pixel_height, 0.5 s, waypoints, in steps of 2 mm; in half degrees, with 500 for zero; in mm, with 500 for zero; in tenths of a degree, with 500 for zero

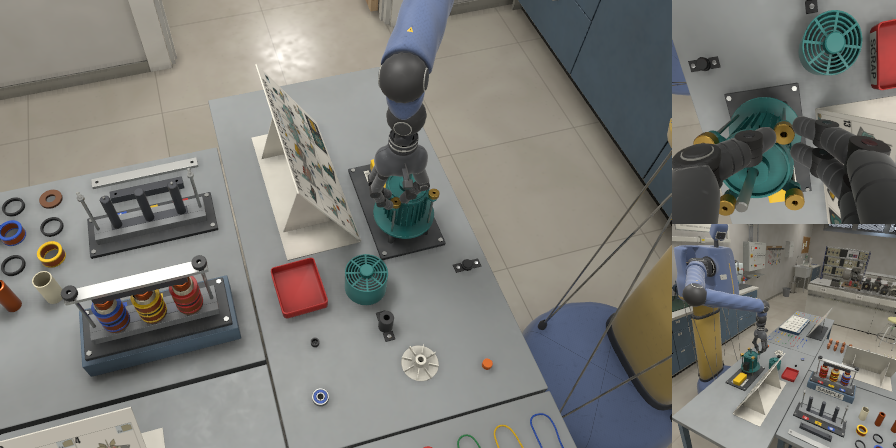R 136 1157 850, 1 100 0, -100 1 -6, 16, tips 0 -20 176, 15 18 178, -15 18 178. Base. Camera 1357, 0 83 56, 100 0 0

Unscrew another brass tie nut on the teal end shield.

R395195100500496500490t500505500i500493499m500495500
